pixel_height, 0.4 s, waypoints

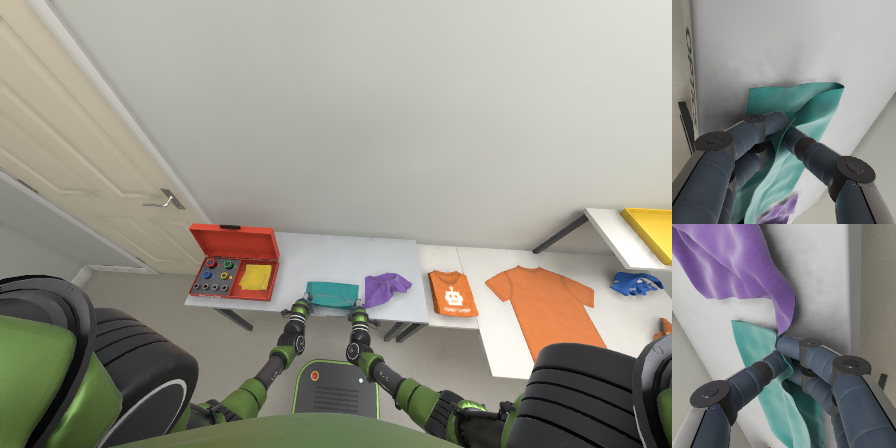R 85 1007 291, -5 76 65, -18 63 -75, 0, tips 0 -4 144, 12 3 147, -12 4 147. L -112 1006 316, 23 76 61, -10 -60 79, 0, tips 0 4 145, 12 -6 148, -12 -4 146. Base. Camera 1036, 0 81 59, 100 0 0

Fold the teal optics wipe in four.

R354305030500500500520t500484501i500515500m500514500 L310299030500500500521t500516500i500488498m500485500 B500500500
